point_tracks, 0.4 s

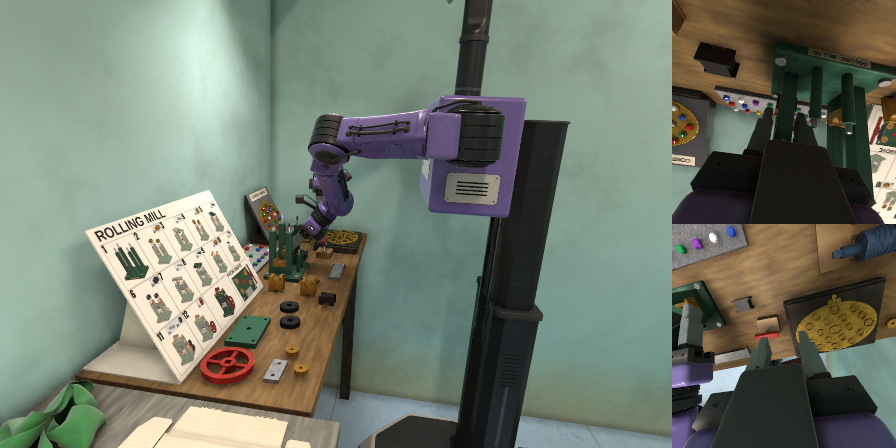R -50 -43 1350, -5 97 25, 22 -23 95, 41. L -141 68 1209, -71 65 28, -15 25 -96, 32. Base. Camera 452, 4 -97 -25
0: (322.4, 176.6, 1.320)
1: (318.6, 212.5, 1.321)
2: (323.0, 209.0, 1.379)
10: (316.7, 219.9, 1.175)
11: (287.8, 247.2, 1.184)
12: (292.2, 242.3, 1.234)
base: (0.000, 0.000, 0.000)

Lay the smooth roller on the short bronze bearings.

0: (311.8, 177.8, 1.394)
1: (304.3, 211.3, 1.401)
2: (316.8, 209.1, 1.447)
10: (307.2, 191.0, 1.157)
11: (287.1, 226.2, 1.167)
12: (291.6, 222.0, 1.217)
